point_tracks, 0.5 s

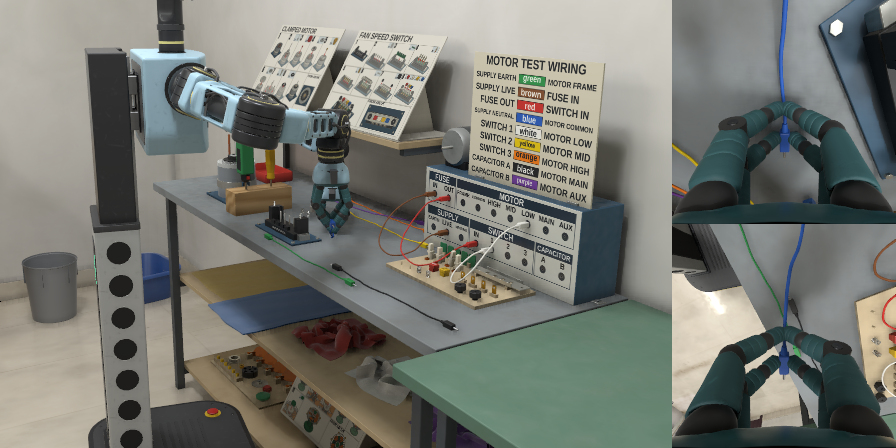R -12 -16 1883, 0 96 28, 99 -4 15, 0, tips 18 -4 129, 19 5 130, -19 11 131, -19 -11 131. L -8 8 2242, 0 96 27, -100 -1 3, 0, tips 19 4 131, 19 -6 132, -19 -10 131, -19 12 131. Base. Camera 1437, 1 -96 -27
0: (330.0, 166.1, 1.850)
1: (325.6, 216.5, 1.882)
2: (334.0, 216.2, 1.885)
3: (0.018, -0.004, 0.129)
4: (0.019, 0.005, 0.130)
5: (-0.019, 0.011, 0.131)
6: (-0.019, -0.011, 0.131)
10: (332.0, 183.9, 2.210)
11: (328.4, 226.0, 2.243)
12: (335.6, 226.0, 2.242)
13: (0.019, 0.004, 0.131)
14: (0.019, -0.006, 0.132)
15: (-0.019, -0.010, 0.131)
16: (-0.019, 0.012, 0.131)
base: (0.000, 0.000, 0.000)

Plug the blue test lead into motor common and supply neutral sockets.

0: (329.9, 165.9, 1.850)
1: (325.5, 216.4, 1.882)
2: (334.0, 216.1, 1.885)
3: (0.018, 0.018, 0.115)
4: (0.019, -0.029, 0.103)
5: (-0.019, -0.027, 0.104)
6: (-0.019, 0.027, 0.104)
10: (331.4, 180.7, 2.207)
11: (327.6, 222.8, 2.240)
12: (334.8, 222.9, 2.239)
13: (0.018, -0.023, 0.114)
14: (0.019, 0.033, 0.101)
15: (-0.019, 0.028, 0.103)
16: (-0.019, -0.026, 0.104)
